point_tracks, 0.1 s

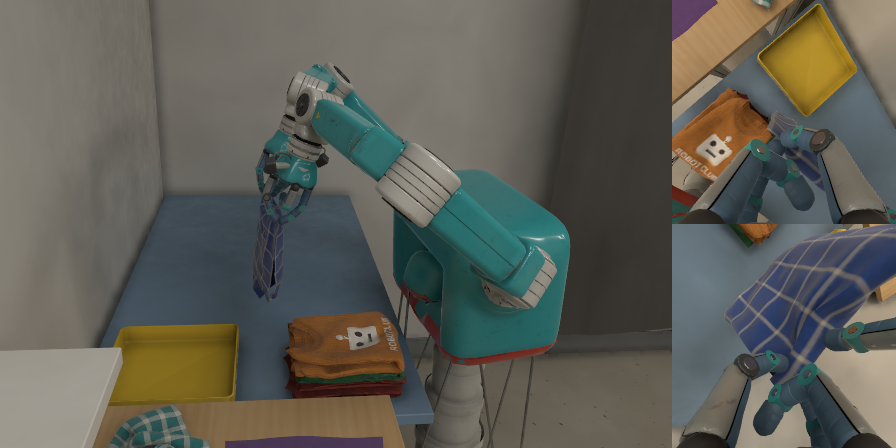R -137 -72 1245, -38 88 28, -90 -27 -35, 2, tips 0 -4 121, -17 0 79, 0 11 124, -98 0 106. L -108 -12 1113, -37 89 28, -90 -27 -34, 0, tips 0 5 121, -17 0 79, 0 -8 122, -98 0 106. Base. Camera 786, 4 -92 -38
0: (289.8, 135.4, 1.212)
1: (274.3, 190.1, 1.248)
2: (264.6, 187.0, 1.241)
3: (0.000, -0.004, 0.121)
4: (-0.017, 0.000, 0.079)
5: (0.000, 0.011, 0.124)
6: (-0.098, 0.000, 0.106)
10: (299.6, 157.6, 1.079)
11: (272.0, 215.0, 1.110)
12: (282.0, 217.8, 1.117)
13: (0.000, 0.005, 0.121)
14: (-0.017, 0.000, 0.079)
15: (0.000, -0.008, 0.122)
16: (-0.098, 0.000, 0.106)
base: (0.000, 0.000, 0.000)

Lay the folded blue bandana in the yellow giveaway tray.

0: (290.6, 135.1, 1.211)
1: (274.6, 189.6, 1.248)
2: (265.6, 186.8, 1.241)
3: (0.000, 0.001, 0.118)
4: (-0.017, 0.000, 0.080)
5: (0.000, 0.002, 0.120)
10: (300.5, 157.3, 1.079)
11: (272.8, 214.5, 1.110)
12: (282.8, 217.5, 1.116)
13: (0.000, 0.001, 0.118)
15: (0.000, 0.000, 0.118)
base: (0.007, 0.001, -0.026)
